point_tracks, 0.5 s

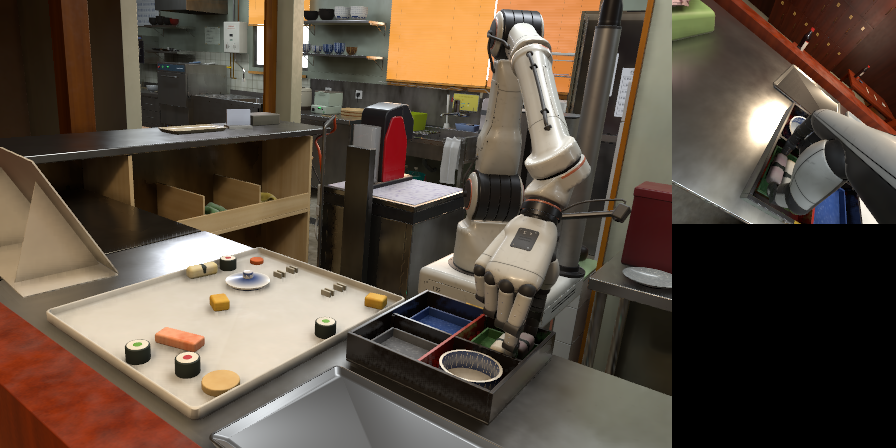R 304 186 923, 2 93 36, -64 29 -71, 34, tips 21 29 176, 22 105 178, 9 62 94, -14 59 84, -30 58 76. Base. Camera 1407, 5 -96 -28
0: (528.2, 270.2, 0.880)
1: (526.8, 329.5, 0.942)
2: (513.6, 343.5, 0.904)
3: (0.021, 0.029, 0.176)
4: (0.022, 0.105, 0.178)
5: (0.009, 0.062, 0.094)
6: (-0.014, 0.059, 0.084)
7: (-0.030, 0.058, 0.076)
base: (0.000, 0.000, 0.000)

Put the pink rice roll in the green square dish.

0: (528.1, 270.0, 0.879)
1: (527.1, 329.0, 0.942)
2: (513.1, 343.7, 0.902)
3: (0.021, 0.028, 0.176)
4: (0.022, 0.107, 0.178)
5: (0.009, 0.062, 0.095)
